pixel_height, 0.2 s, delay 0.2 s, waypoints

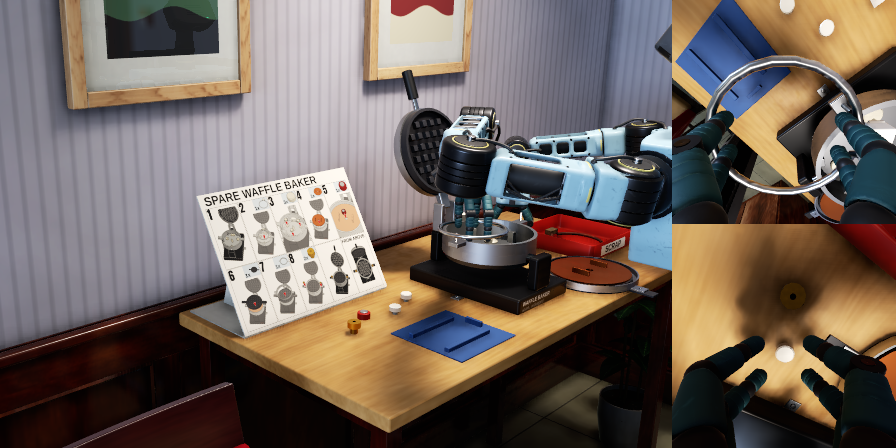R 459 596 1976, 0 100 0, 97 0 -24, 34, tips 18 -25 131, 19 25 131, -19 25 131, -19 -25 131. L 293 472 1606, 1 100 -4, -6 4 100, 93, tips 18 55 132, 19 -54 132, -19 -56 132, -19 56 132. Base. Camera 664, 0 28 96, 100 -1 0

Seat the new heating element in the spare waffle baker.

R509233067500500500501t500500500i500500500m500502500r500500500 L479221190500474500518t501516494i500479492m500485495r500512496 B500500500
